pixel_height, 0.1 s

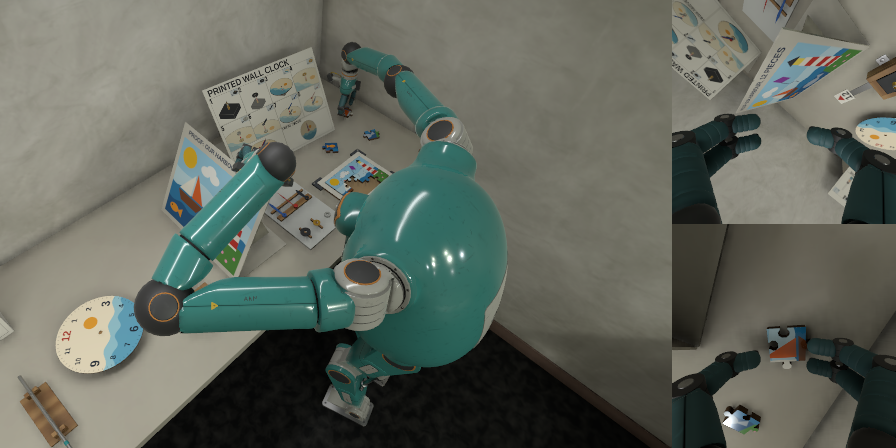R 109 1052 1358, -2 100 1, 34 0 94, 45, tips 0 -32 130, 12 31 131, -12 30 131. L -169 727 662, -43 76 49, -17 46 -87, 45, tips 0 31 130, 12 -31 131, -12 -31 131. Base. Camera 1077, 6 80 60, 100 -7 0

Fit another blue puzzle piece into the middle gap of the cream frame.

R345109018501500500499t500500500i500499500m500500500 L237180350500500500501t500500500i500500500m500500500 B500500500
